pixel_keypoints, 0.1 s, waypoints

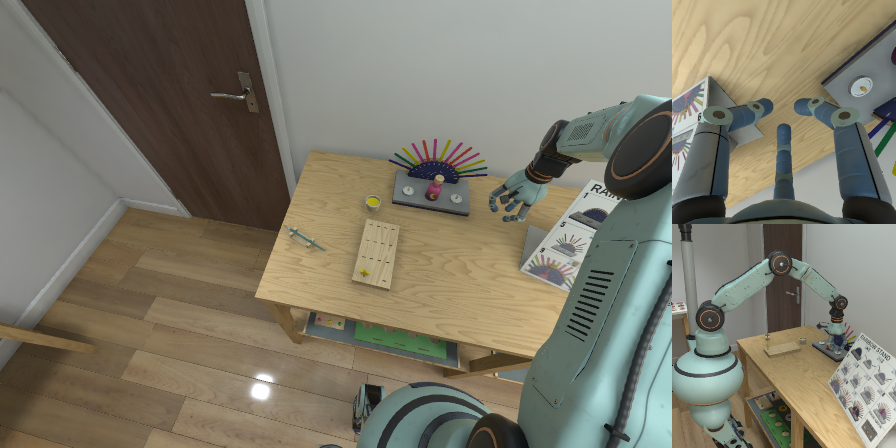R 483 -37 767, 0 54 84, -3 -84 54, 28, tips 0 -22 146, 18 11 146, -19 11 147. Base. Head 12 57. Camera 756, 0 -54 -84

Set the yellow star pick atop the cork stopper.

R667448481648500483642479483t500500500i501500500m500500500 B500500500 E499499
